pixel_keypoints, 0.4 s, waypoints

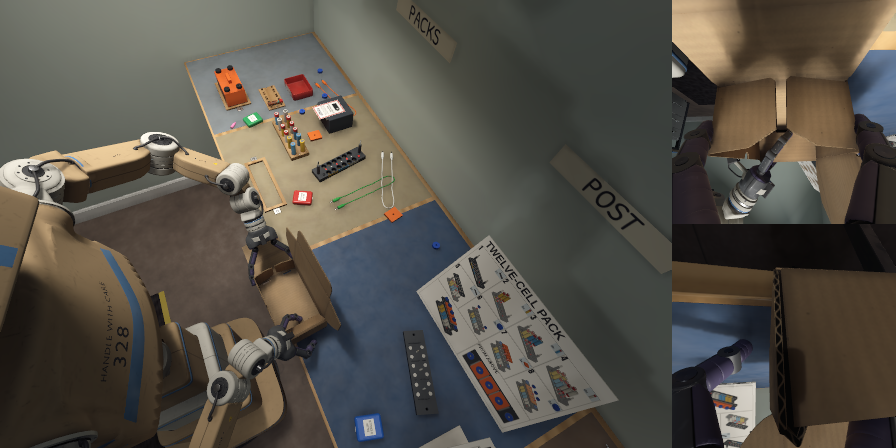R -88 310 967, 48 2 88, -55 -78 31, 61, tips 0 -39 146, 0 39 147. L -186 145 1029, 32 90 29, 88 -39 26, 126, tips 0 72 147, 0 -73 146. Base. Camera 1869, 3 -50 -86

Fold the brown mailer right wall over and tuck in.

R442673498475674495463640495t500500500i500499500 L424518501459556500419583503t500469505i500548506 B500500500
